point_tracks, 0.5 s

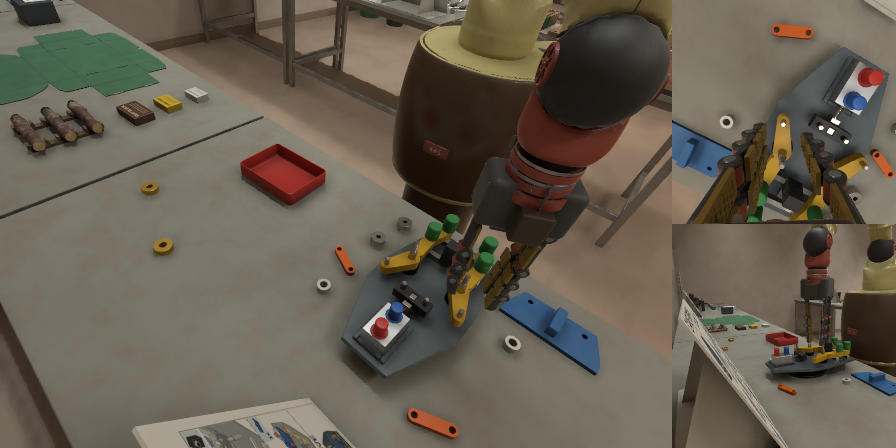R 184 80 471, -8 71 70, -98 -20 10, 38. Base. Camera 504, 8 -71 -70
0: (511.7, 217.8, 0.387)
1: (495.4, 287.7, 0.468)
2: (451.5, 278.3, 0.473)
base: (0.000, 0.000, 0.000)

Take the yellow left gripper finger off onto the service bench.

0: (511.6, 207.5, 0.399)
1: (495.6, 280.5, 0.476)
2: (453.0, 265.5, 0.489)
